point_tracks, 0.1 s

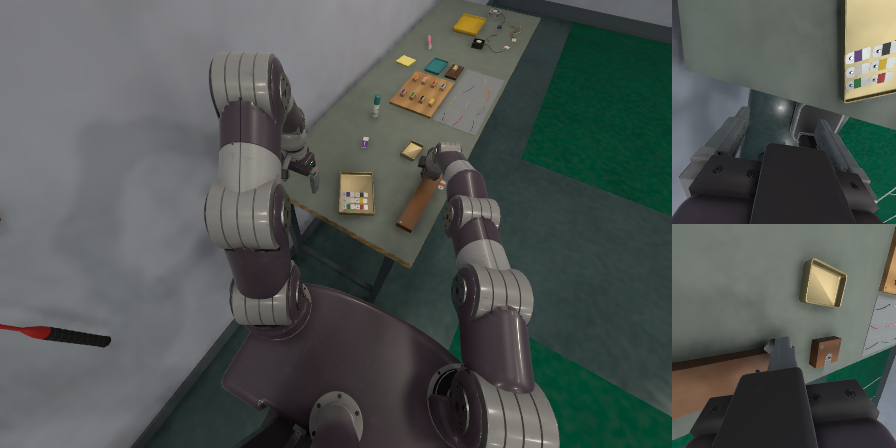R 327 -197 937, 9 -2 100, 25 -97 -5, 0. L -111 -130 803, 0 51 86, 89 38 -23, 94. Camera 745, 0 -51 -86
0: (434.7, 161.8, 0.818)
1: (424.3, 171.5, 0.938)
2: (425.7, 166.1, 0.937)
10: (294.2, 152.6, 0.700)
11: (315.6, 187.7, 0.790)
12: (283.9, 175.0, 0.816)

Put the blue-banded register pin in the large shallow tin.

0: (433.4, 162.8, 0.812)
1: (422.6, 175.4, 0.931)
2: (424.0, 170.1, 0.932)
10: (294.2, 152.6, 0.699)
11: (315.5, 187.7, 0.790)
12: (283.9, 175.0, 0.816)
